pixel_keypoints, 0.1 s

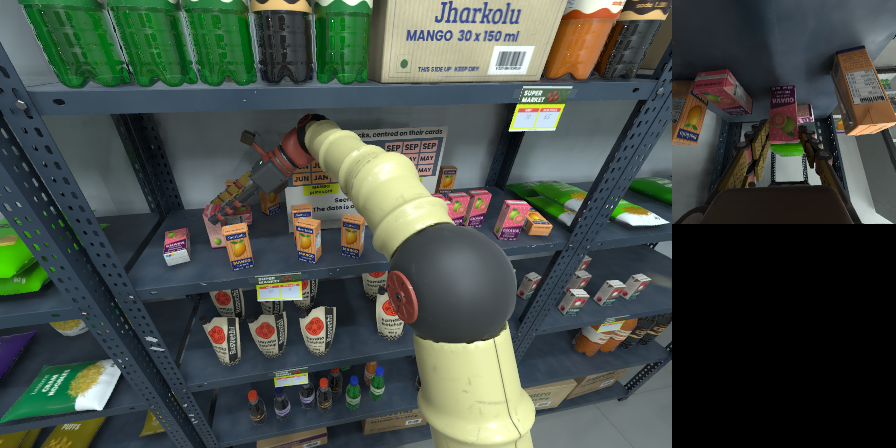R -264 -31 625, -80 55 22, 14 53 -83, 46. Base. Head -10 32. Camera 401, 0 -85 -53

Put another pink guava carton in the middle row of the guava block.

R423433501387469494382487507 B500500500 E500501
